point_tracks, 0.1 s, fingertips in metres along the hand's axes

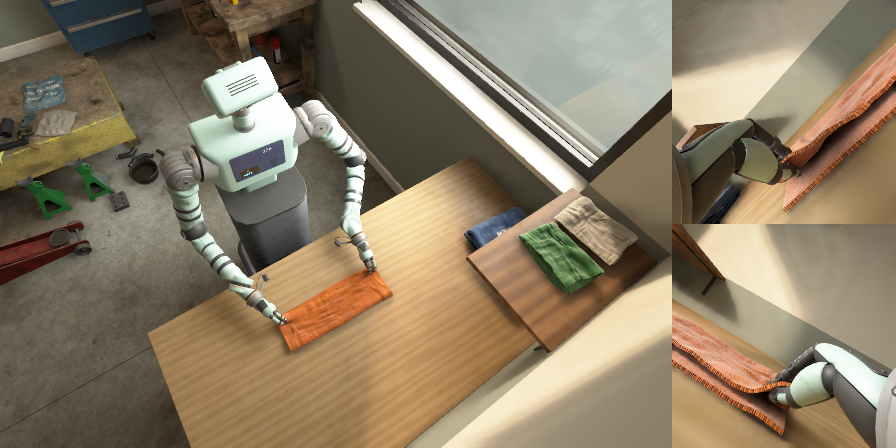R -192 351 1299, 60 64 48, 40 28 -87, 0, tips 12 30 106, 19 40 105, 4 41 106. L 137 182 1404, 30 86 41, -40 -28 87, 0, tips 13 -30 106, 19 -42 106, 4 -42 106. Base. Camera 1342, 3 -48 -88
0: (259.0, 302.0, 1.241)
1: (281.5, 318.1, 1.308)
2: (283.0, 321.0, 1.290)
3 thumb: (0.012, 0.030, 0.106)
4 index: (0.019, 0.040, 0.105)
5 middle: (0.004, 0.041, 0.106)
10: (361.6, 243.9, 1.354)
11: (368.6, 268.4, 1.413)
12: (371.1, 270.4, 1.395)
13 thumb: (0.013, -0.030, 0.106)
14 index: (0.019, -0.042, 0.106)
15 middle: (0.004, -0.042, 0.106)
base: (0.000, 0.000, 0.000)

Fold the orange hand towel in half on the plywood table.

0: (258.9, 302.1, 1.241)
1: (281.4, 318.2, 1.307)
2: (282.9, 321.1, 1.290)
3 thumb: (0.015, 0.053, 0.097)
4 index: (0.017, 0.029, 0.100)
5 middle: (0.004, 0.035, 0.103)
10: (361.7, 243.9, 1.354)
11: (368.6, 268.4, 1.412)
12: (371.1, 270.4, 1.395)
13 thumb: (0.014, -0.052, 0.097)
14 index: (0.016, -0.028, 0.100)
15 middle: (0.003, -0.037, 0.103)
